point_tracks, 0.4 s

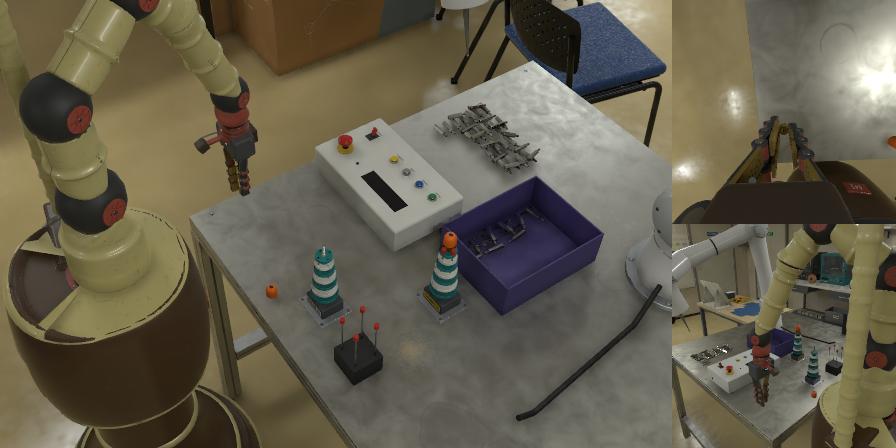R -220 -91 1975, 1 66 75, 54 63 -56, 14. Base. Camera 1498, -1 -67 -74
0: (236.0, 146.9, 1.885)
1: (237.5, 179.8, 1.985)
2: (244.5, 188.6, 1.966)
base: (0.000, 0.000, 0.000)

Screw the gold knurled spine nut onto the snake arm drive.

0: (252.7, 147.0, 1.799)
1: (252.1, 183.2, 1.895)
2: (261.6, 189.4, 1.883)
